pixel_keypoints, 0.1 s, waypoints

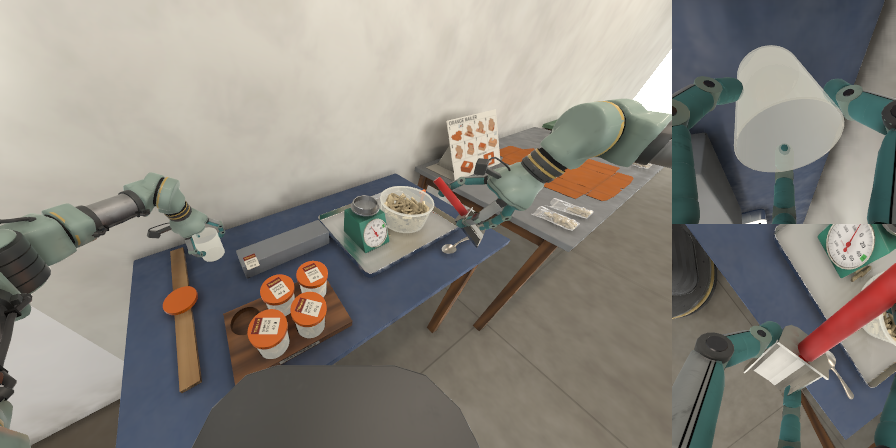R 290 -10 507, -43 56 71, 50 -50 70, 89, tips 0 -11 147, 68 41 144, -54 42 145. L -426 54 736, -1 56 83, -88 -40 25, 71, tips 0 43 147, 38 -22 147, -38 -22 147. Base. Head 0 40. Camera 1367, 0 -76 -65

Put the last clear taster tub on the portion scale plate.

R679438500624508511628478491t500522486i498490502m505479502 L346469441358498448377513451t500495499i492504498m508504498 B500500500 E500500
